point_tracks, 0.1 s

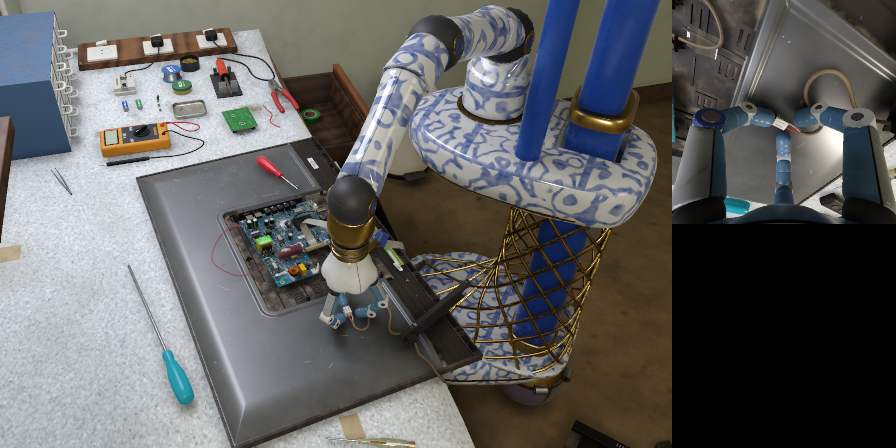R 21 157 1133, -1 76 65, 37 60 -71, 24, tips 0 -20 133, 17 10 133, -17 10 133. Camera 1634, 1 -77 -64
0: (348.7, 263.5, 1.055)
1: (342.3, 304.6, 1.148)
2: (352.0, 322.2, 1.117)
3: (0.000, -0.020, 0.133)
4: (0.017, 0.010, 0.133)
5: (-0.017, 0.010, 0.133)

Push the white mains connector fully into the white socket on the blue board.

0: (348.7, 263.5, 1.055)
1: (343.0, 305.7, 1.146)
2: (351.4, 321.1, 1.119)
4: (0.011, 0.007, 0.135)
5: (-0.011, 0.007, 0.135)
